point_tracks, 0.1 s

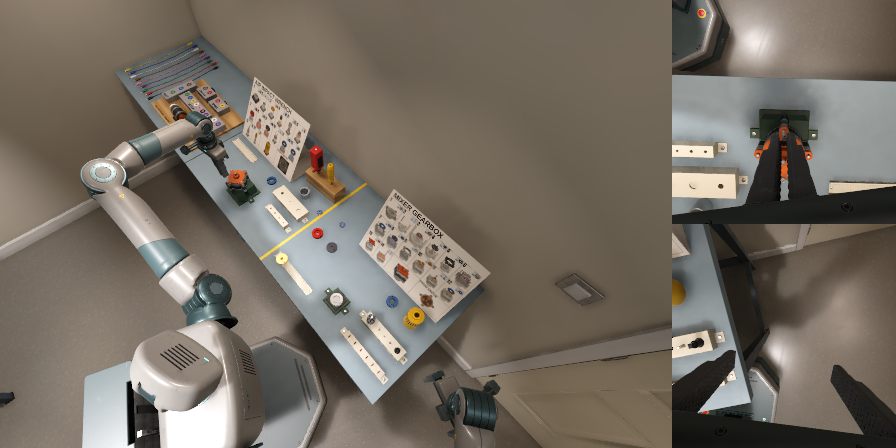R 294 511 868, 1 49 87, 34 82 -46, 128. L -465 -212 1273, 1 49 87, -77 -55 32, 8. Base. Camera 1173, -1 -49 -87
0: (452.8, 405.5, 0.763)
1: (426.5, 376.7, 0.902)
2: (452.7, 434.1, 0.833)
10: (212.4, 151.7, 1.169)
11: (220.5, 170.2, 1.277)
12: (225.0, 173.6, 1.268)
base: (0.000, 0.000, 0.000)

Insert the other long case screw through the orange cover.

10: (213.7, 154.8, 1.183)
11: (222.3, 173.2, 1.290)
12: (225.4, 175.6, 1.284)
